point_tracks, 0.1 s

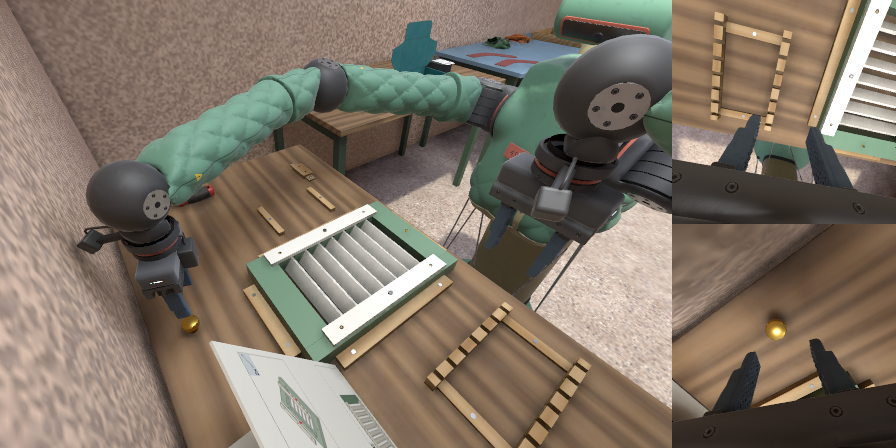R -259 120 516, -3 74 67, -30 -64 70, 55. L 240 38 409, -3 74 67, -61 -54 58, 51. Camera 532, 3 -75 -67
0: (156.7, 244.7, 0.436)
1: (181.1, 312.8, 0.489)
2: (183.4, 277.0, 0.542)
10: (560.8, 176.1, 0.328)
11: (490.1, 236.6, 0.429)
12: (540.0, 268.1, 0.388)

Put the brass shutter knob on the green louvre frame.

0: (163.6, 263.2, 0.448)
1: (188.5, 326.2, 0.504)
2: (186.6, 292.3, 0.552)
10: (560.0, 175.9, 0.329)
11: (489.6, 236.5, 0.429)
12: (539.4, 267.9, 0.389)
